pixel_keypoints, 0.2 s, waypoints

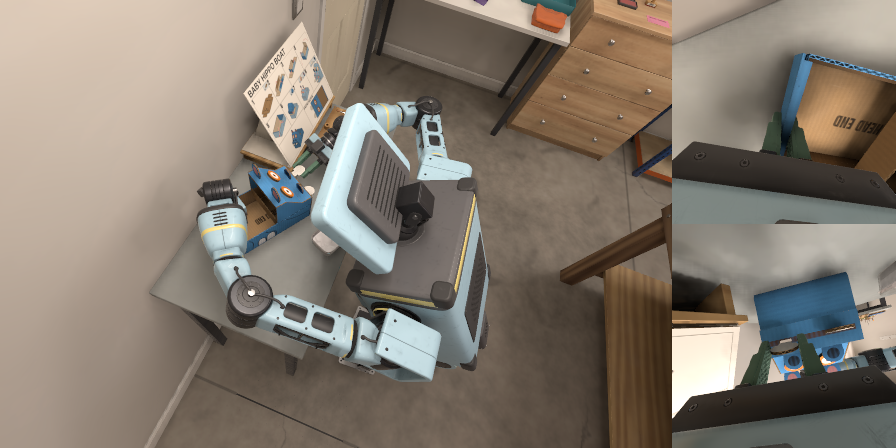R -121 -183 1153, -73 68 4, 63 70 -32, 37. L -330 20 1069, -11 49 87, 78 -50 38, 9. Base. Camera 1881, 12 -48 -87

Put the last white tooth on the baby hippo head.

R489382499460412499468425502 L389479499398506498392511501 B500500500
